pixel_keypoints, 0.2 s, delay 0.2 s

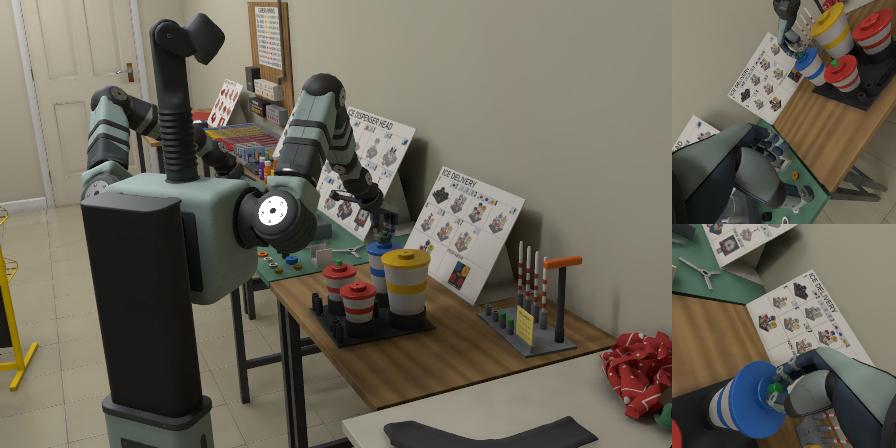R 121 34 1903, 7 94 32, 71 -27 65, 10, tips 13 27 105, 20 50 105, 6 50 105, -8 35 50. L -211 -27 2011, 5 94 33, -97 13 -22, 54, tips 13 -6 104, 18 -72 106, 3 -73 105, -10 -73 102. Base. Camera 813, -5 -95 -31

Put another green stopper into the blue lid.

R546444496543515495553509498t500495500i500506500m500506500r500500500 L417420500408486500435481500t500500500i500500500m500500500r500501500 B500500500
